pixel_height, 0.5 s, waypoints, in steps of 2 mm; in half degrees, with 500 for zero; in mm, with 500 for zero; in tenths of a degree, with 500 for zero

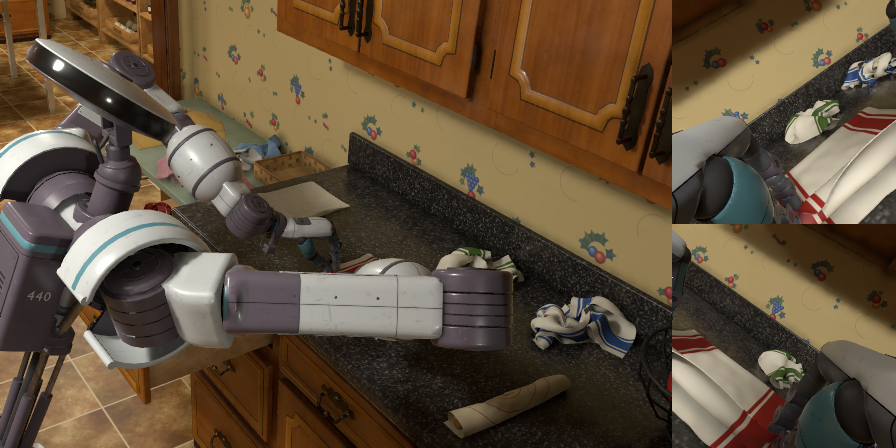R 180 991 1450, 27 90 35, 55 -44 71, 0, tips 20 50 152, 31 61 154, 5 59 154. L 44 998 1646, 40 90 17, -83 44 -34, 0, tips 24 -50 154, 33 -66 155, 7 -59 153. Base. Camera 1957, 3 47 88, 100 -6 0

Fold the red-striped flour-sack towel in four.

R383316476506500495501t505529487i497478490m502491494 L323269473503500492500t502464484i495523489m500508495 B500500500
